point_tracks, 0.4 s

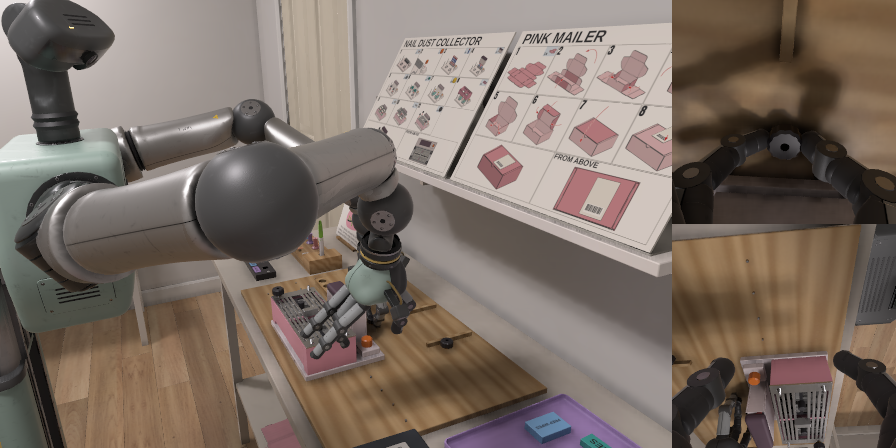R 57 174 841, -5 84 53, -93 16 -34, 74, tips 0 -47 145, 23 102 129, 0 45 146, -23 102 129. L 84 209 1182, 5 94 33, 38 29 -88, 21, tips 0 21 145, 23 -98 133, 0 -18 146, -23 -99 133. Base. Camera 614, -4 -95 -32
0: (376.8, 272.1, 0.777)
1: (396.1, 324.5, 0.857)
2: (343.1, 338.3, 0.825)
3: (0.000, -0.047, 0.145)
4: (0.023, 0.102, 0.129)
5: (0.000, 0.045, 0.146)
6: (-0.023, 0.102, 0.129)
10: (370.5, 266.7, 1.143)
11: (375.9, 319.3, 1.164)
12: (368.0, 311.4, 1.200)
13: (0.000, 0.021, 0.145)
14: (0.023, -0.098, 0.133)
15: (0.000, -0.018, 0.146)
16: (-0.023, -0.099, 0.133)
base: (0.000, 0.000, 0.000)

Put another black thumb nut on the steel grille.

0: (376.9, 272.2, 0.777)
1: (396.4, 324.5, 0.857)
2: (343.0, 338.4, 0.825)
4: (0.023, 0.102, 0.130)
10: (370.1, 253.3, 1.132)
11: (374.1, 305.1, 1.160)
12: (369.2, 300.5, 1.182)
13: (0.000, 0.006, 0.139)
14: (0.023, -0.090, 0.139)
15: (0.000, 0.004, 0.137)
16: (-0.023, -0.091, 0.138)
